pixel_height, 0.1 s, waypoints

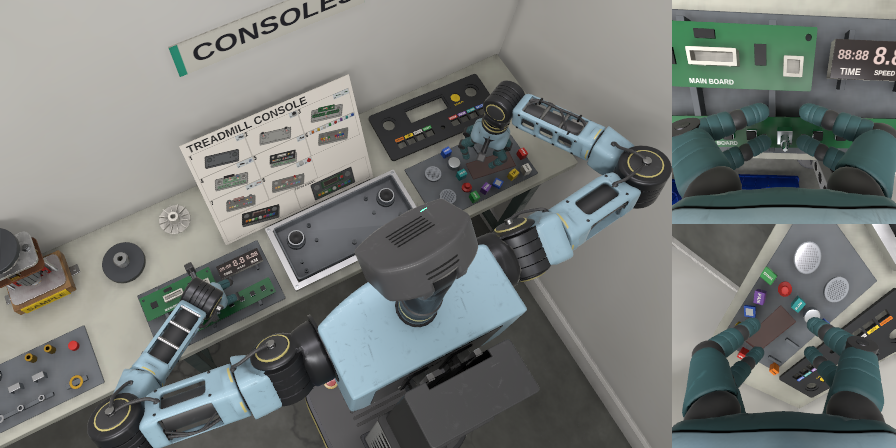R 353 1302 726, 1 100 0, -92 1 39, 47, tips 19 -32 131, 19 32 131, -19 32 131, -19 -32 131. L -299 1402 381, -12 97 22, 88 0 48, 25, tips 19 21 109, 19 -21 109, -19 -21 109, -19 21 109. Base. Camera 1435, 0 92 38, 100 0 0

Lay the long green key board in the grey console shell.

R481153133500500500501t500500500i500501500m500500499r500501500 L211303019500498500500t500501500i500500499m500500499r500500500 B501500500
